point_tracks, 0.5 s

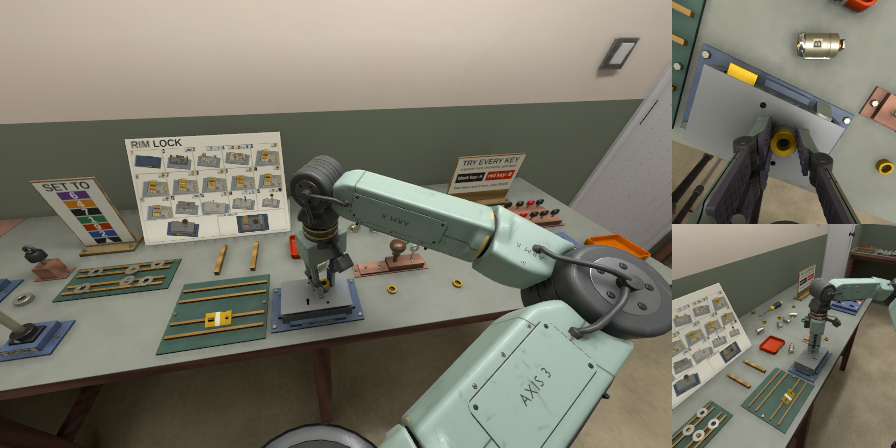R -27 129 530, 0 79 62, 83 -35 44, 24. Base. Camera 490, 0 -79 -61
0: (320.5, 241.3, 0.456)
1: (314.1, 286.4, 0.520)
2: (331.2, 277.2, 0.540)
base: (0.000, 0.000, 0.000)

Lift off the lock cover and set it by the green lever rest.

0: (315.4, 231.7, 0.444)
1: (312.4, 277.5, 0.512)
2: (324.2, 271.4, 0.525)
